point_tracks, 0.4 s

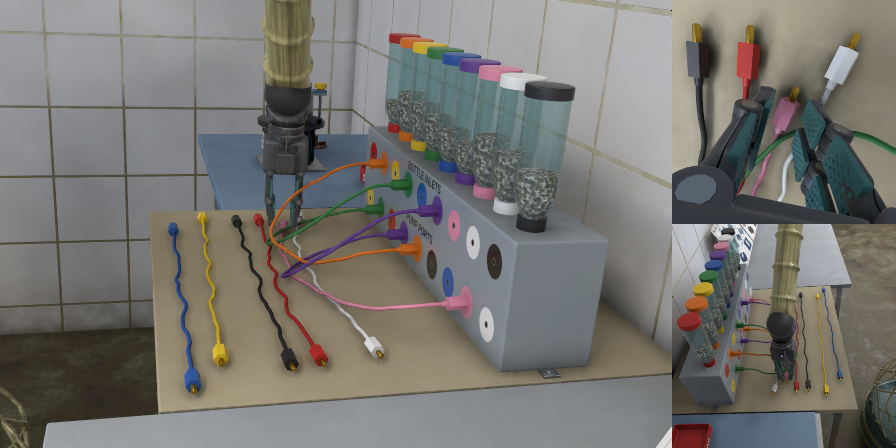R -100 -21 1505, -7 93 37, 99 3 10, 29. Base. Camera 503, 5 -95 -32
0: (284.5, 150.5, 1.461)
1: (268.8, 211.6, 1.503)
2: (294.7, 212.4, 1.508)
base: (0.000, 0.000, 0.000)

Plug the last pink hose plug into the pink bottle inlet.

0: (284.1, 151.5, 1.471)
1: (268.9, 212.2, 1.513)
2: (294.7, 212.7, 1.519)
